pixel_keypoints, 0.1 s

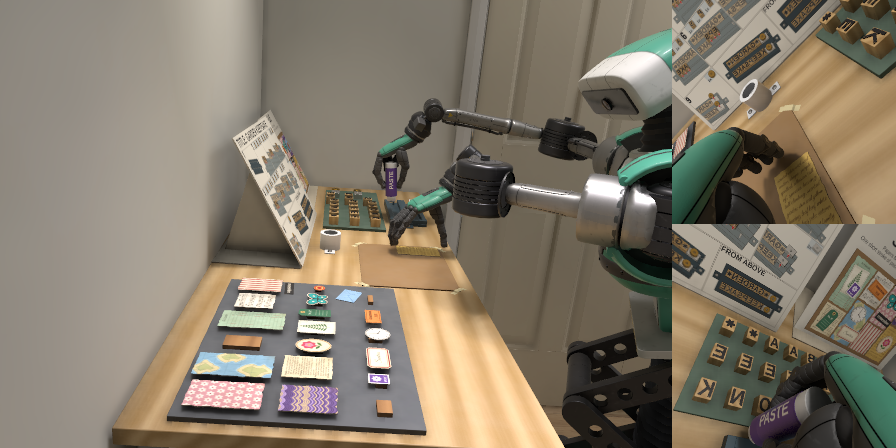R 148 -109 1559, 1 97 26, -96 -7 29, 24, tips 15 26 124, 24 65 125, 6 64 125, -10 43 56, -22 42 51. L 192 40 1352, -8 98 18, 100 8 1, 96, tips 15 14 122, 21 -104 125, 4 -107 125, -12 -102 121, -28 -100 104. Base. Camera 440, 6 -96 -28

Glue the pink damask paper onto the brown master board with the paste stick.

R554372500559439501549438499t501515496i499491497m500495498r500499500l500500500 L585438489604518489555512489t500500500i500497499m500499499r500493499l500494497
